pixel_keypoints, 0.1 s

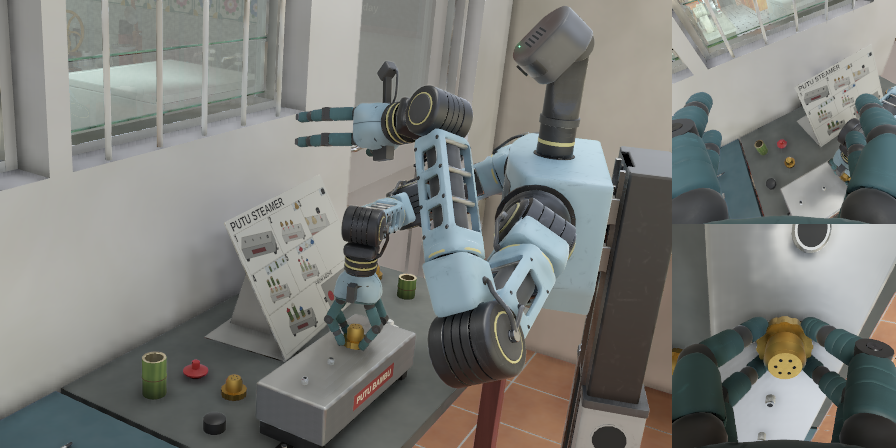R 35 211 1527, -7 94 33, 94 17 -29, 25, tips 19 -20 129, 19 21 130, -19 21 130, -19 -20 130. L 6 -137 1254, -59 2 81, 81 6 59, 112, tips 19 66 131, 19 -66 131, -19 -66 131, -19 66 131. Base. Camera 826, 7 -94 -33

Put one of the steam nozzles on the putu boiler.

R522580500513663504522673497t498527488i503458473m503458473r503541474 L552351500536373500467358500 B500500500
